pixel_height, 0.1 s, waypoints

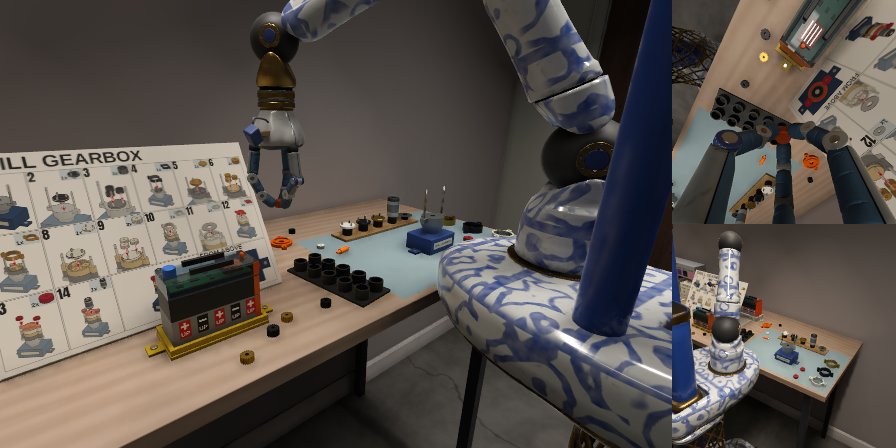R -97 149 607, 0 100 1, -73 -1 69, 13, tips 0 -15 146, 12 7 146, -13 7 146. Base. Camera 332, 1 30 95, 100 -2 0

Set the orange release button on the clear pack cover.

R245222162500485500487t500509496i490493495m510494494 B500500500
